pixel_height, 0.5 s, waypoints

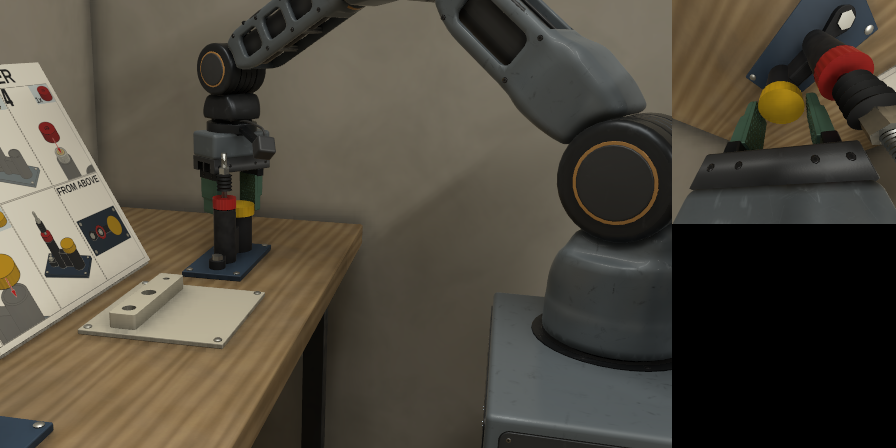R -142 244 1033, 0 100 0, -73 0 -68, 51. Camera 318, 1 25 97, 100 -3 0

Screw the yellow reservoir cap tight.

R232202074500512500485
